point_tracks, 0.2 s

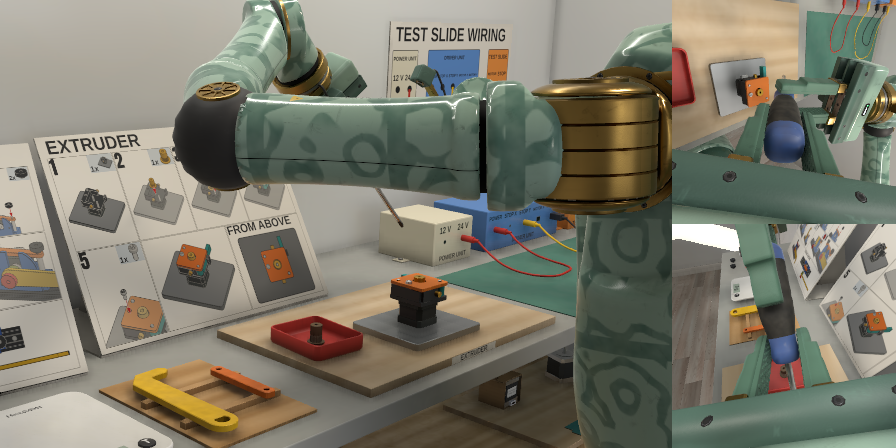R 43 -67 1281, -76 46 -45, -62 -34 71, 26. L 21 -95 1248, 44 60 67, 68 -71 19, 30. Base. Camera 450, 4 -97 -22
0: (432.8, 134.0, 1.334)
1: (379.0, 177.6, 1.264)
2: (356.6, 167.3, 1.297)
10: (308.2, 84.4, 1.168)
11: (364.3, 135.7, 1.253)
12: (338.0, 162.6, 1.243)
base: (0.000, 0.000, 0.000)

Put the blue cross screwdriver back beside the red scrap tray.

0: (433.0, 133.9, 1.334)
1: (376.6, 176.4, 1.268)
2: (359.0, 168.2, 1.293)
10: (308.2, 84.3, 1.168)
11: (372.0, 127.5, 1.255)
12: (330.1, 170.5, 1.240)
